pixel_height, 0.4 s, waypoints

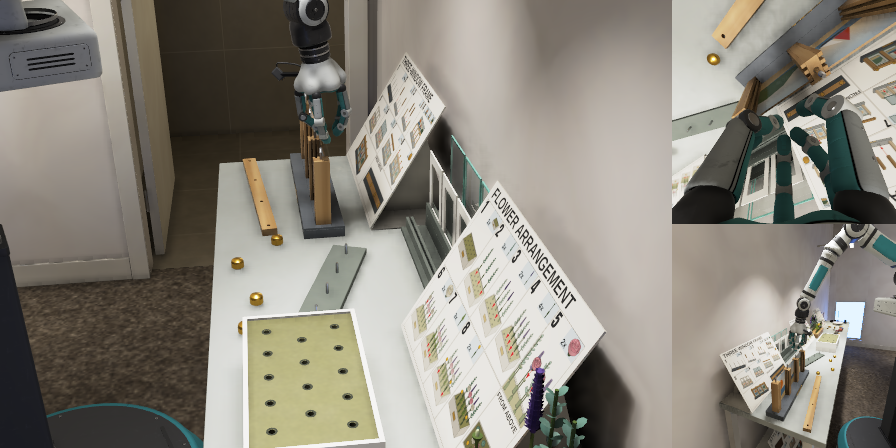R -25 573 1561, 16 99 2, 98 -16 12, 14, tips 0 -15 146, 35 -11 147, 9 12 147, -9 13 147, -36 -11 147. Base. Camera 784, -1 45 89, 100 2 0

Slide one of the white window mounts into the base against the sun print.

R394136217500501496502t500499500i500500500m500501500r500501500l500500500 B500500500
